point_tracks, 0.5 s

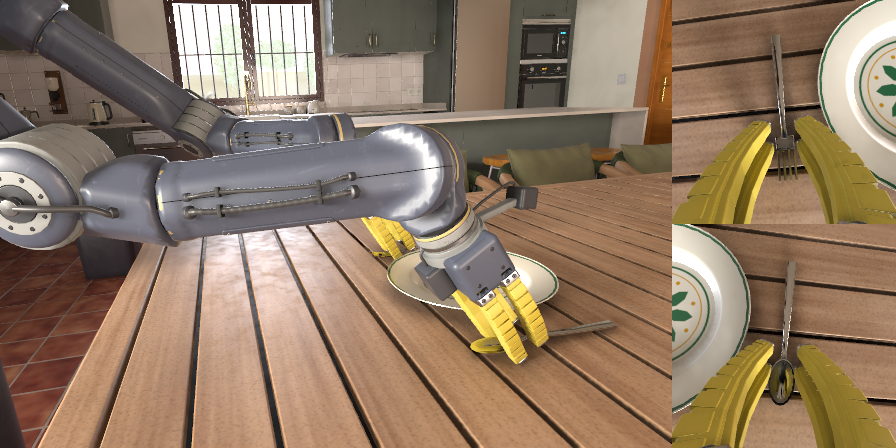R 203 128 501, 56 75 36, 26 25 -93, 26. L 117 43 817, 53 77 35, 26 25 -93, 26. Camera 283, -4 -96 -27
0: (464.6, 259.4, 0.458)
1: (499.9, 325.2, 0.522)
2: (525.5, 345.0, 0.479)
10: (364.8, 195.4, 0.774)
11: (402.5, 249.9, 0.795)
12: (392.9, 242.4, 0.839)

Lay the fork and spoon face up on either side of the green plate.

0: (464.7, 259.5, 0.458)
1: (496.6, 322.7, 0.528)
2: (529.5, 348.2, 0.473)
10: (364.8, 196.0, 0.775)
11: (403.9, 251.7, 0.789)
12: (391.4, 241.9, 0.845)
